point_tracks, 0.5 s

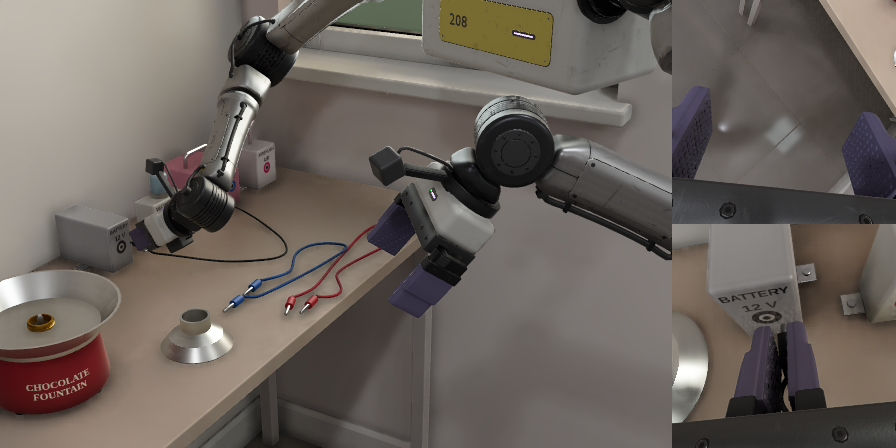R -341 23 1687, -72 32 61, 50 -36 79, 9. L 63 45 967, -60 71 36, -17 -56 81, 94. Base. Camera 769, -2 -91 -41
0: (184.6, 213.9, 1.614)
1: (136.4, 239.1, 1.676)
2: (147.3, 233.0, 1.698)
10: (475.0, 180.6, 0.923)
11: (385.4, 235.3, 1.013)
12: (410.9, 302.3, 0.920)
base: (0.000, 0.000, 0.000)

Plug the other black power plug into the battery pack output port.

0: (178.3, 218.4, 1.609)
1: (131.6, 242.7, 1.674)
2: (139.1, 238.4, 1.690)
10: (475.0, 180.6, 0.923)
11: (385.3, 235.3, 1.013)
12: (410.8, 302.3, 0.920)
